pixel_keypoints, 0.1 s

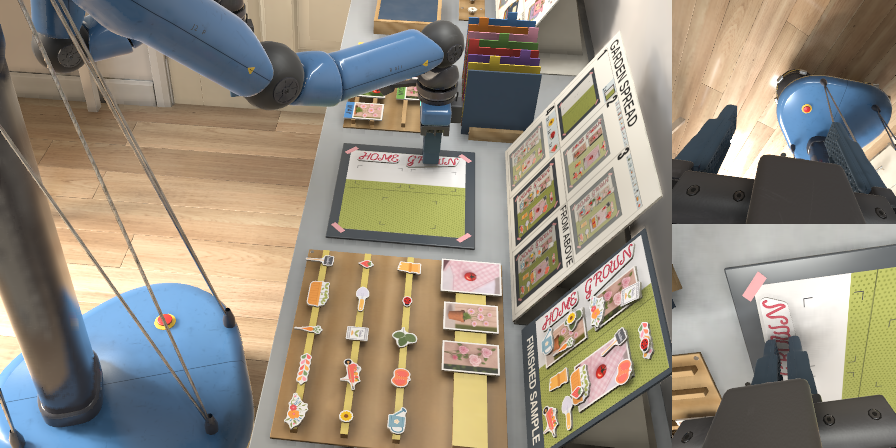R 171 -127 1529, 0 74 67, -6 67 -74, 12. L -205 -295 1695, 0 74 67, 23 65 -72, 94. Base. Camera 953, 0 -74 -67

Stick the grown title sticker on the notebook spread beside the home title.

R600306485597373495593409476 L392198500 B500500500
